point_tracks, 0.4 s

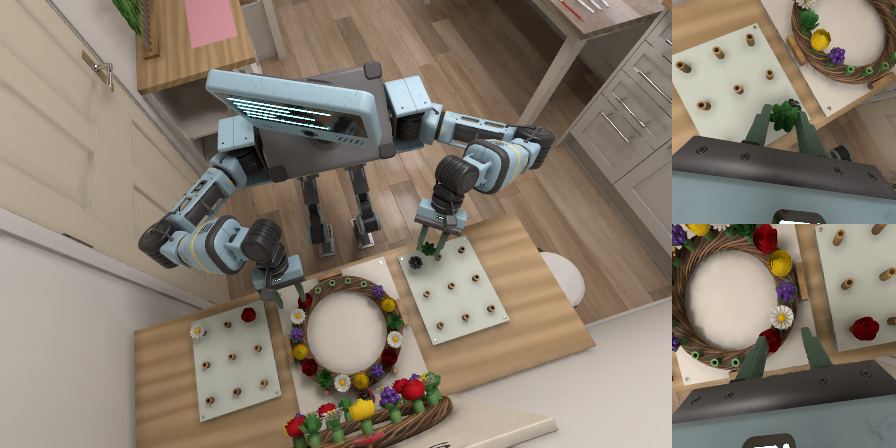R -112 189 815, 21 74 64, -95 30 -3, 47. L 238 63 835, -15 83 54, -91 -32 25, 35. Base. Camera 910, -10 -42 -90
0: (274.6, 267.1, 0.738)
1: (303.1, 294.4, 0.816)
2: (277.4, 302.6, 0.814)
10: (442.8, 207.4, 0.770)
11: (417.2, 243.8, 0.842)
12: (438.1, 251.1, 0.828)
base: (0.000, 0.000, 0.000)

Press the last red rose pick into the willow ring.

0: (246.7, 273.2, 0.745)
1: (282.6, 296.2, 0.821)
2: (259.2, 310.7, 0.812)
10: (394.1, 218.8, 0.770)
11: (374.2, 254.9, 0.840)
12: (390.9, 261.1, 0.829)
